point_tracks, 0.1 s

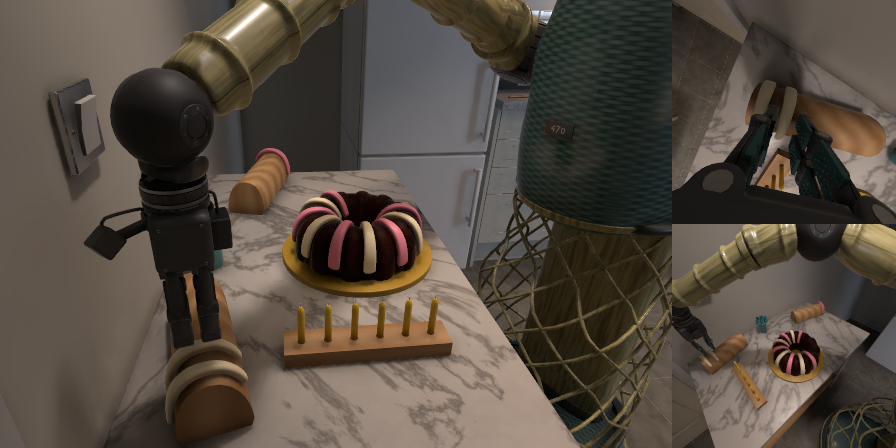R -163 108 507, -3 89 46, -35 -44 83, 26. Base. Camera 462, 2 -89 -46
0: (179.0, 224.9, 0.452)
1: (194.9, 329.8, 0.488)
2: (191.6, 305.2, 0.526)
base: (0.000, 0.000, 0.000)

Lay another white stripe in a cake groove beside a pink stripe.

0: (180.4, 230.5, 0.454)
1: (196.0, 334.4, 0.491)
2: (193.0, 309.5, 0.529)
